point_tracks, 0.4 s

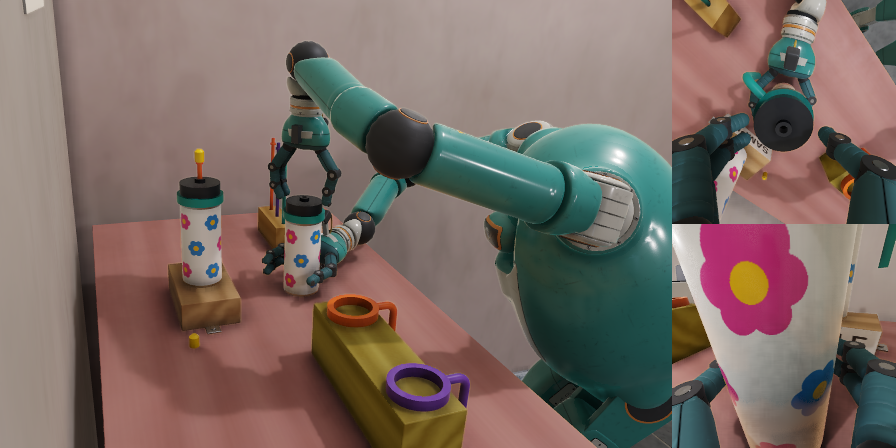R -86 90 1132, -58 35 -74, -81 -23 53, 90, tips 0 -54 146, 12 53 147, -12 53 146. L -59 -56 1102, -5 94 35, 90 19 -39, 74, tips 0 46 146, 12 -45 147, -12 -44 146. Base. Camera 527, 5 -94 -34
0: (327.0, 246.8, 1.221)
1: (312.7, 278.8, 1.103)
2: (267.8, 262.8, 1.162)
3: (0.000, -0.054, 0.146)
4: (0.012, 0.053, 0.147)
5: (-0.012, 0.053, 0.146)
10: (305.1, 128.1, 1.060)
11: (325.9, 196.9, 1.084)
12: (281.2, 188.2, 1.120)
13: (0.000, 0.046, 0.146)
14: (0.012, -0.045, 0.147)
15: (-0.012, -0.044, 0.146)
base: (0.000, 0.000, 0.000)

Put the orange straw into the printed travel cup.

0: (351.3, 235.2, 1.293)
1: (340.3, 263.9, 1.175)
2: (296.6, 249.5, 1.234)
10: (290.9, 102.5, 1.008)
11: (308.3, 174.1, 1.038)
12: (270.9, 168.4, 1.061)
13: (0.000, 0.034, 0.146)
14: (0.012, -0.033, 0.147)
15: (-0.012, -0.032, 0.146)
